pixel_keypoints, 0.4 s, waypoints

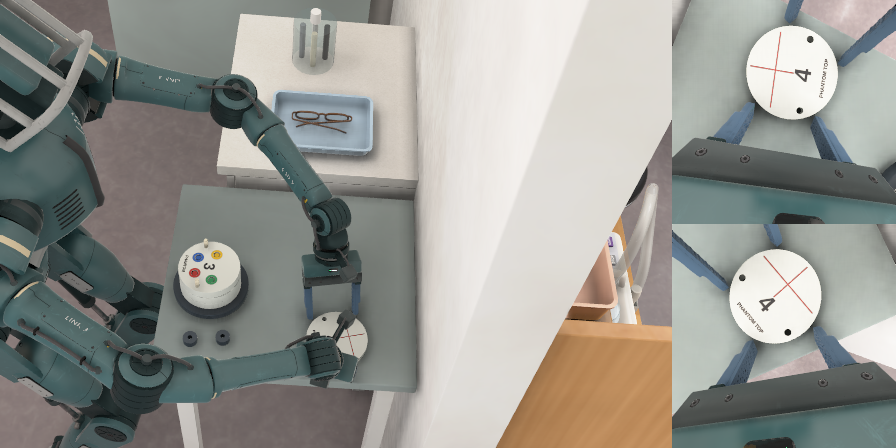R -14 268 1686, 6 21 98, 96 25 -11, 80. L -7 170 1758, 1 88 48, -99 9 -13, 80. Base. Camera 2347, 7 -59 -80

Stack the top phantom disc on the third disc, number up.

R487698504467693504517714504 L494555498471636498520628498 B500500500
